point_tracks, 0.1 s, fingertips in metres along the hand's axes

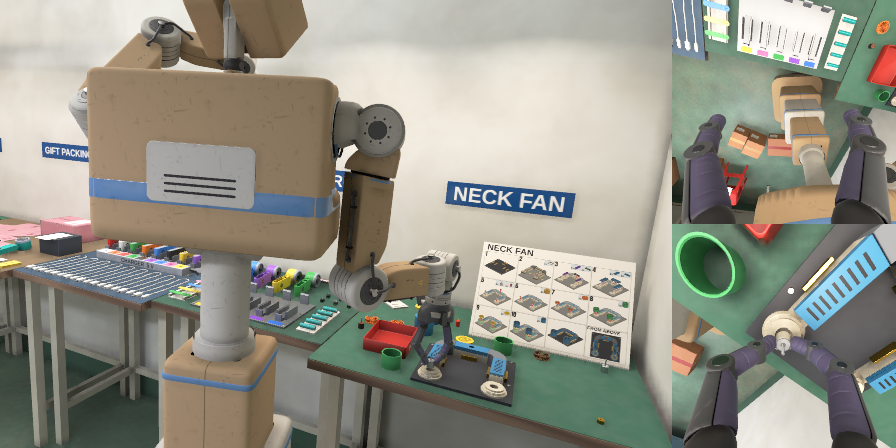R 232 328 1110, -6 98 18, 96 1 29, 12, tips 0 -15 145, 0 13 146. L -262 -154 1277, -7 98 18, 99 10 -14, 126, tips 0 75 146, 0 -74 147. Base. Camera 558, 7 -98 -18
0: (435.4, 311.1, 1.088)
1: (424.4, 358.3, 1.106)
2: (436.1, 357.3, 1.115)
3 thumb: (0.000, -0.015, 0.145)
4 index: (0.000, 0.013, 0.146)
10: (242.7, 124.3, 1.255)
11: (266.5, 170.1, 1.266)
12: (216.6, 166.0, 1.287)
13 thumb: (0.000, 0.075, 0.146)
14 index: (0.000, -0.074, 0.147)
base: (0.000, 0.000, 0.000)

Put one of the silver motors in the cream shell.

0: (435.0, 314.5, 1.090)
1: (426.2, 361.3, 1.109)
2: (433.5, 360.7, 1.115)
3 thumb: (0.000, -0.004, 0.141)
4 index: (0.000, -0.004, 0.139)
